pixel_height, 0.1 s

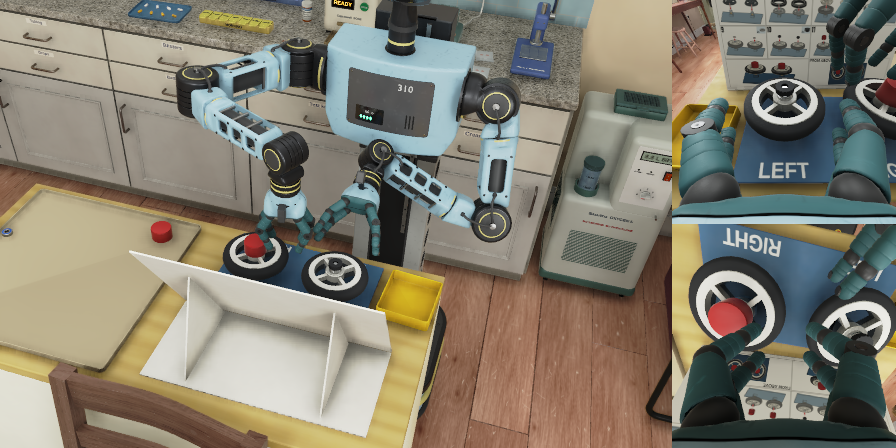R -66 978 1105, -1 100 1, 99 1 -11, 45, tips 18 -31 131, 19 31 131, -19 31 131, -19 -30 132. L 65 1005 1144, -29 37 -88, -95 0 32, 112, tips 19 66 131, 19 -66 131, -19 -66 131, -19 66 131. Base. Camera 1112, 3 64 76, 100 -4 0

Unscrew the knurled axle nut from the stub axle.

R314250132499519500500i500500500m500500500r500500500 L346238108500500500500m500500500r500500500 B500500500
